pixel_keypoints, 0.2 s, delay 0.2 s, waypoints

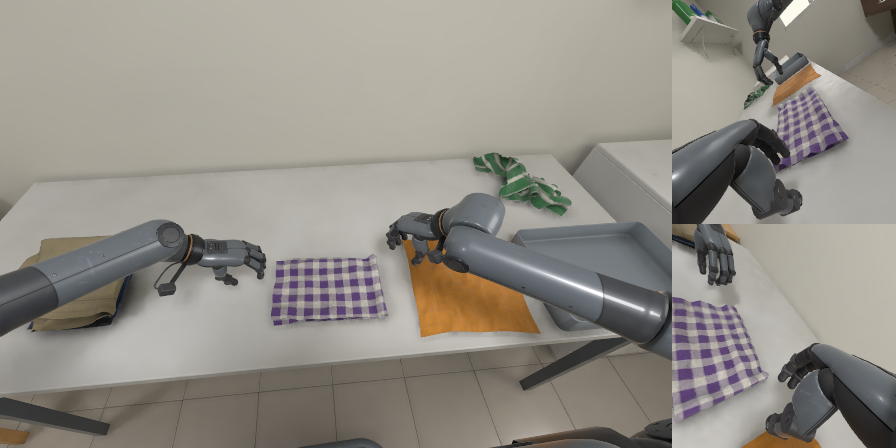R 163 64 691, 0 66 75, -61 -60 52, 46, tips 16 15 124, 26 78 125, 6 79 125, -15 78 121. L -217 127 707, 15 60 78, -93 35 -9, 46, tips 17 -15 124, 26 -78 125, 6 -79 125, -15 -79 121. Base. Head -7 49. Camera 1487, 0 -66 -75

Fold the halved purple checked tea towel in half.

R578485504576549506559524502t500500500i500500500m500499500r500500500 L382541502391588501419572502t500499500i500500500m500501500r501501500 B500500500 E499500
